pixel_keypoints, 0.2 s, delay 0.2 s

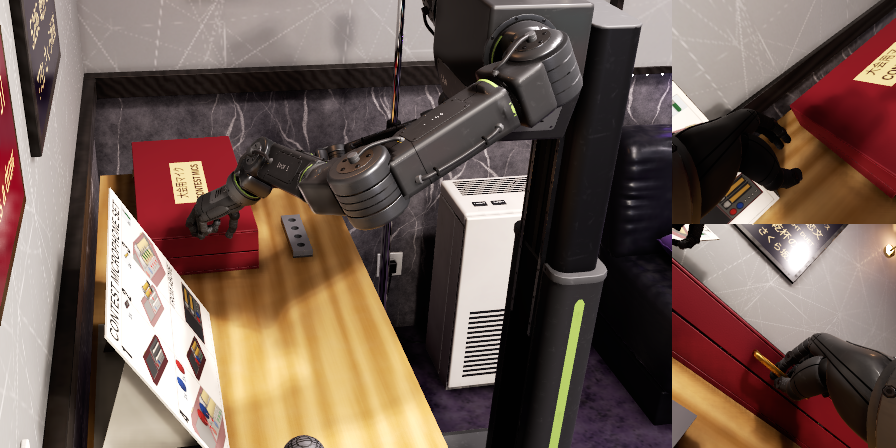R -183 -77 1939, -77 63 13, -60 -63 -49, 0, tips 12 36 103, 21 41 105, 3 39 102, -8 36 47, -18 35 43. L -217 15 1616, -6 74 67, 100 6 3, 35, tips 12 -16 104, 20 -63 105, 5 -63 105, -8 -34 55, -18 -33 50. Base. Camera 911, 3 -88 -47

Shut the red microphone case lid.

R458397500419454500413445500t503523488i493486493m501494496r500499500l500499501 L377434500397512500363509500t500500500i500500500m500500500r500500500l501500500 B500500500
